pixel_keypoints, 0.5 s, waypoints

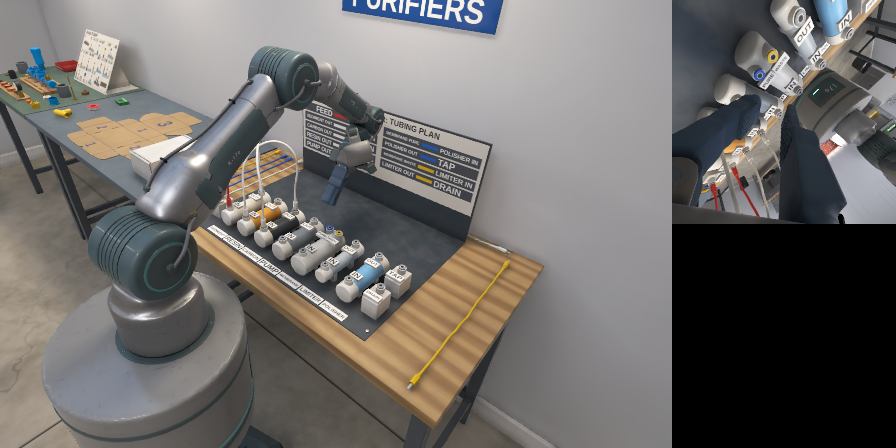R -21 -66 1090, -43 90 -4, -12 -10 -99, 30. Base. Camera 727, 4 -82 -57

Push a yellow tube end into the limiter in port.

R540443408521511397512498404 B500500500
